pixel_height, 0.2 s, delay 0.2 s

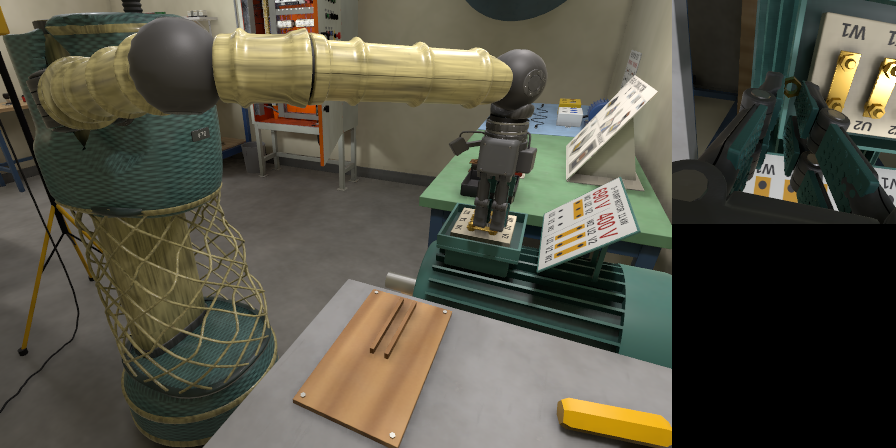R 270 302 622, -1 100 0, 59 1 81, 12. Base. Camera 420, -1 44 90, 100 3 0

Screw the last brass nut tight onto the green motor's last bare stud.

R506196125500504499488
